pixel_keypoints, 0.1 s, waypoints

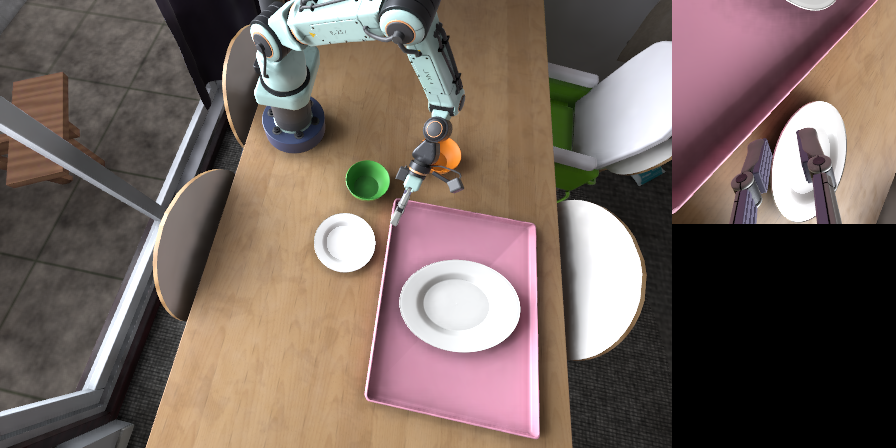R 140 -19 676, -31 84 44, -30 36 -89, 20. Camera 1466, 0 -32 -95

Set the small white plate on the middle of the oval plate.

R572409529543468531537473535
